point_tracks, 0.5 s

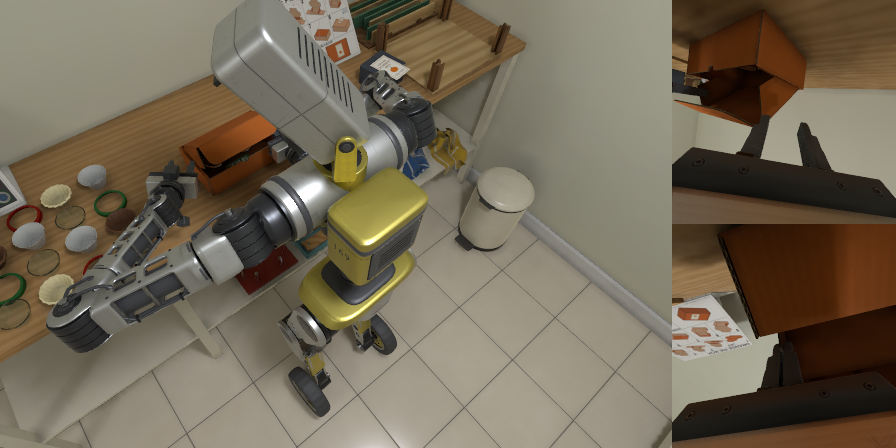R -193 -287 1251, -63 -66 41, -78 50 -38, 2. L -397 -149 1109, -9 -59 80, -99 -1 -11, 40. Base. Camera 1007, 2 -55 -84
0: (292.9, 148.5, 1.202)
1: (271.6, 122.5, 1.255)
2: (265.4, 125.7, 1.247)
10: (170.3, 189.6, 1.012)
11: (168.5, 164.8, 1.106)
12: (192.6, 165.3, 1.112)
base: (0.000, 0.000, 0.000)

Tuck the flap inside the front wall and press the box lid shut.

0: (292.9, 148.4, 1.202)
1: (271.5, 122.9, 1.256)
2: (265.7, 125.7, 1.248)
10: (157.9, 170.3, 0.989)
11: (165.5, 153.8, 1.097)
12: (189.0, 158.0, 1.099)
